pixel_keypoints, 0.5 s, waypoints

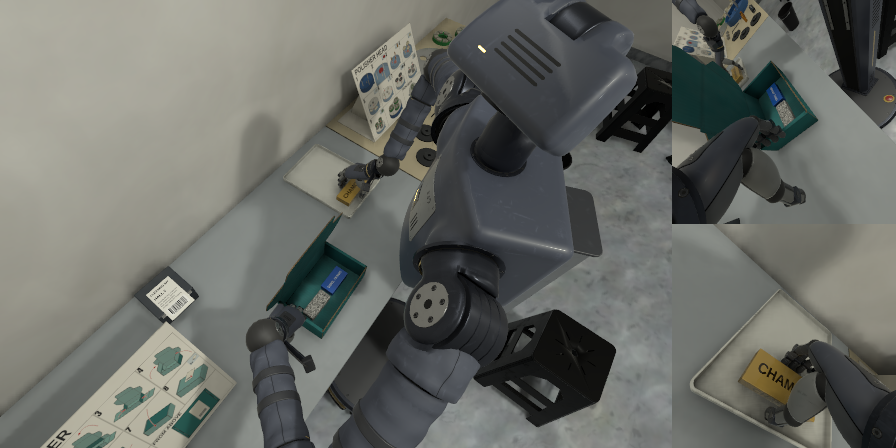R 57 -125 1324, -6 53 85, -83 -49 25, 68, tips 15 5 124, 21 88 125, 4 88 125, -13 90 122, -27 92 108. L -125 287 925, -25 60 76, -51 59 -63, 83, tips 15 2 124, 21 -95 125, 4 -96 125, -13 -96 121, -27 -93 108. Base. Camera 1077, 6 -52 -85

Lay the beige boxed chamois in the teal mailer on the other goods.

R518416499523454501506441498t500508500i500491500m500491500r500491500l500494501 L458637500440688503461644497t500500500i500500500m500500500r500500500l499497499 B500500500
